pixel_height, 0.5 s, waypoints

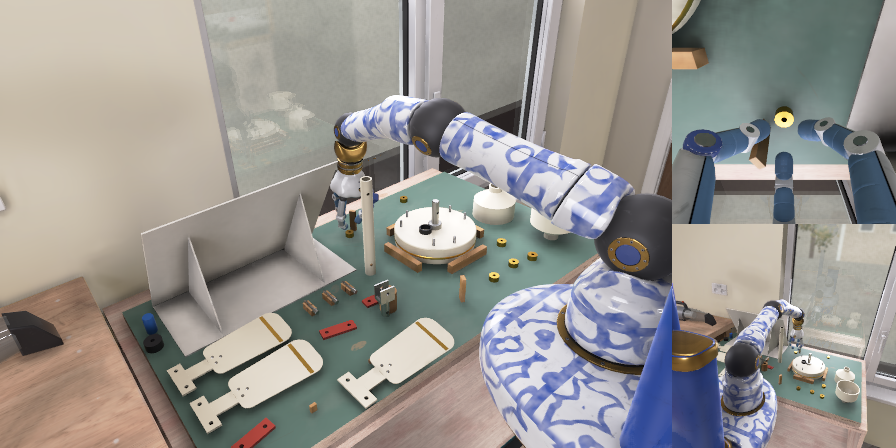R -18 658 1101, -8 99 11, -99 -7 -11, 30, tips 0 -23 147, 20 12 146, -20 11 146. Base. Camera 733, -4 52 85, 100 8 0

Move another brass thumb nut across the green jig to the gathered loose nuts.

R348230040500499500499t500500500i500500500m500500500 B500500500
